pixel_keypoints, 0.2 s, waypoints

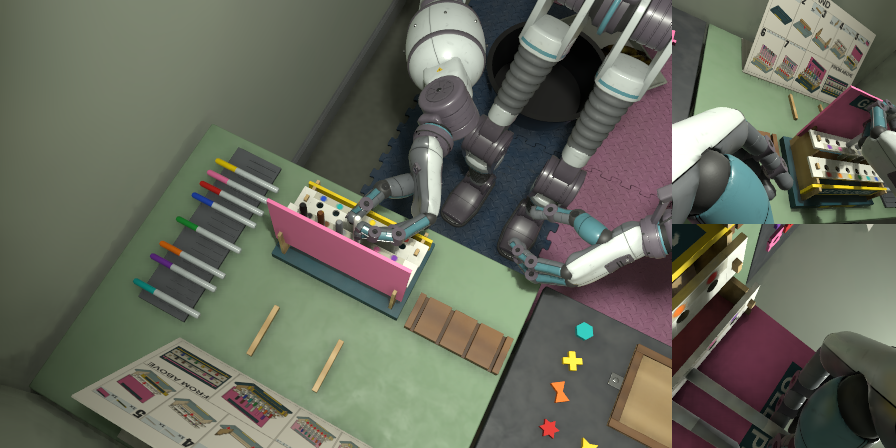R 42 -1 1001, -89 39 -24, 45 83 -33, 6, tips 22 43 153, 29 69 155, 6 69 154. L 318 12 1051, -65 -38 66, 51 -86 0, 40, tips 21 -28 153, 30 -88 155, 6 -88 154. Camera 1147, -1 -37 -93

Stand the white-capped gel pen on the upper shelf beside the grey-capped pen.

R591455503523490502529507504t504525491i500483493m500492497 L759555500703484500682535500t500501500i500500500m500500500
